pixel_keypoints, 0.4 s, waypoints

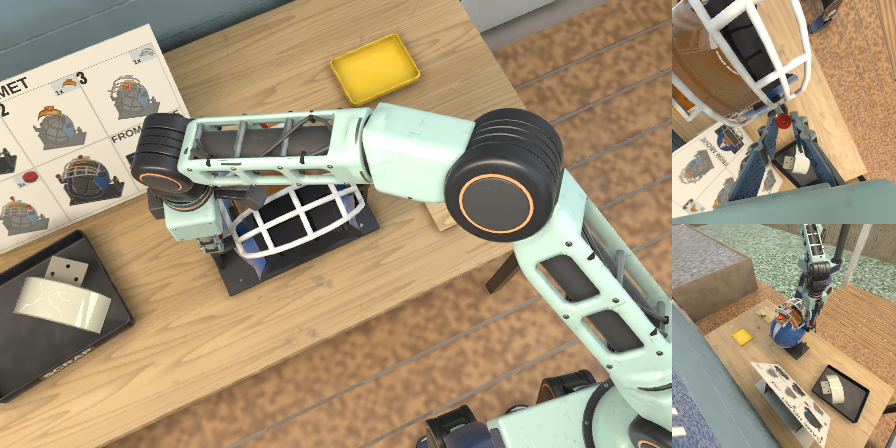R -178 12 1020, 0 31 95, 18 94 -30, 25. Base. Camera 1976, 0 -31 -95

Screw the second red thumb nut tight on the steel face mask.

R360471501384486502366539499 B500500500
